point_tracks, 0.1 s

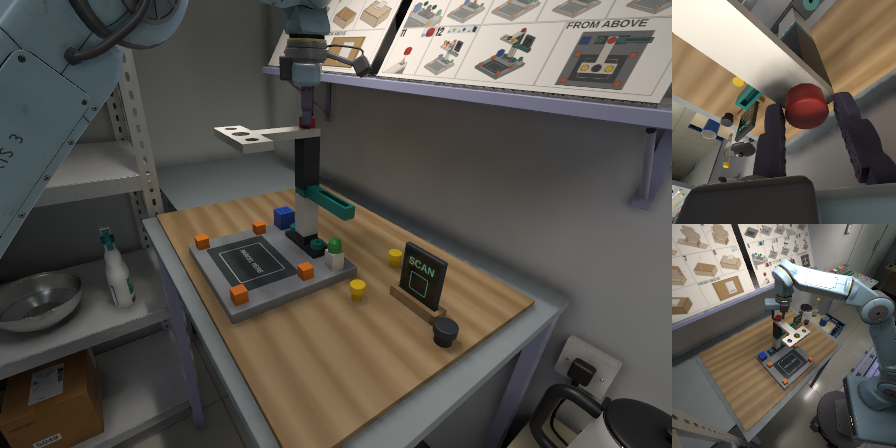R -50 -185 581, -4 89 44, 0 -45 90, 35. Camera 392, 5 -89 -44
0: (306.0, 37.8, 0.527)
1: (304.8, 119.2, 0.556)
2: (307.2, 114.1, 0.605)

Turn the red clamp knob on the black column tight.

0: (307.6, 38.0, 0.529)
1: (307.7, 118.8, 0.561)
2: (307.1, 114.4, 0.604)
